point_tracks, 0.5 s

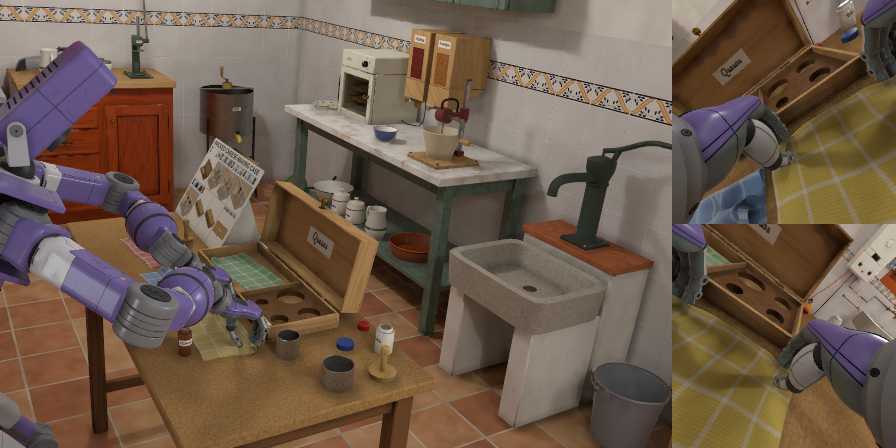R -215 278 1647, 3 91 42, 87 -23 44, 17, tips 15 31 125, 21 63 125, 4 62 125, -13 62 122. L -301 217 1788, 5 90 43, -87 25 -43, 18, tips 15 -30 124, 21 -63 125, 4 -62 126, -12 -60 122. Base. Camera 877, 8 -93 -35
0: (240.6, 295.6, 1.597)
1: (238.1, 341.3, 1.639)
2: (252.2, 336.6, 1.655)
3: (0.015, 0.031, 0.125)
4: (0.021, 0.063, 0.125)
5: (0.004, 0.062, 0.125)
6: (-0.013, 0.062, 0.122)
10: (213.4, 265.8, 1.737)
11: (212.4, 308.4, 1.780)
12: (226.0, 304.0, 1.797)
13: (0.015, -0.030, 0.124)
14: (0.021, -0.063, 0.125)
15: (0.004, -0.062, 0.126)
16: (-0.012, -0.060, 0.122)
base: (0.000, 0.000, 0.000)

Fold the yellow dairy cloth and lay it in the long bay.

0: (240.0, 296.5, 1.597)
1: (240.8, 341.0, 1.642)
2: (248.5, 338.5, 1.651)
3: (0.015, 0.041, 0.124)
4: (0.021, 0.056, 0.125)
5: (0.004, 0.052, 0.125)
6: (-0.013, 0.051, 0.122)
10: (212.7, 266.3, 1.737)
11: (214.9, 307.9, 1.784)
12: (222.1, 305.5, 1.792)
13: (0.015, -0.039, 0.124)
14: (0.021, -0.055, 0.125)
15: (0.004, -0.052, 0.126)
16: (-0.012, -0.049, 0.121)
